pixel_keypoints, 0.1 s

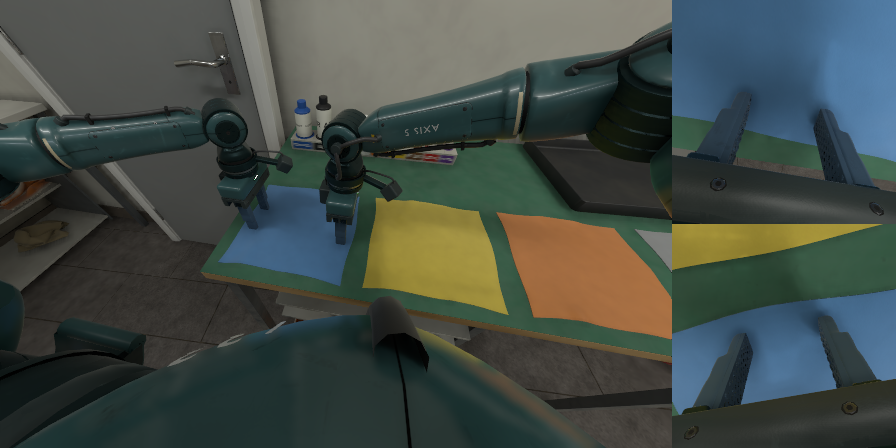R 17 8 490, 0 67 75, -20 73 -65, 55. L -179 -23 516, 0 67 74, -20 73 -65, 53. Base. Head 12 49. Camera 390, 0 -66 -75

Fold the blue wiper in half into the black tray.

R508442508 L407421508 B500500500 E501500
